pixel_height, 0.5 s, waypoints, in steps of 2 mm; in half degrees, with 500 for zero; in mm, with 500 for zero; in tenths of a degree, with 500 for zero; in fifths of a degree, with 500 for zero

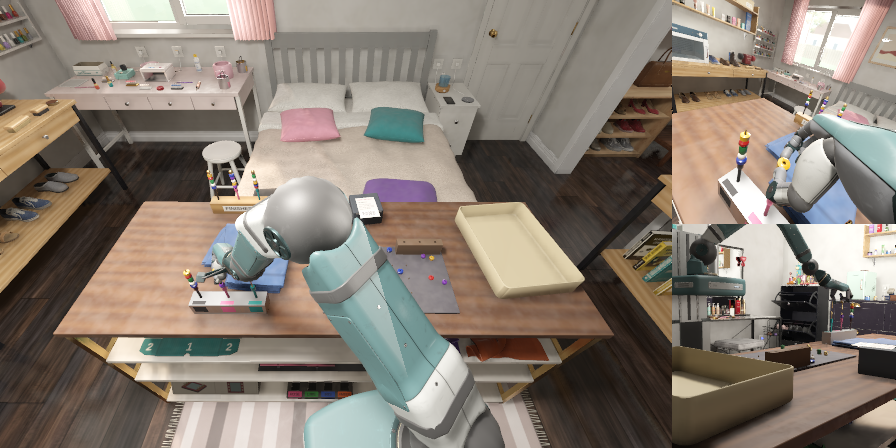R -337 678 477, -47 88 -4, -32 -13 94, 6, tips 17 28 106, 19 55 108, 6 45 64. Base. Head -8 47. Camera 1680, 0 72 70, 100 0 0

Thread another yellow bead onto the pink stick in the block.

R216274494501498499497t501501499i500498499m500500501 B500500500
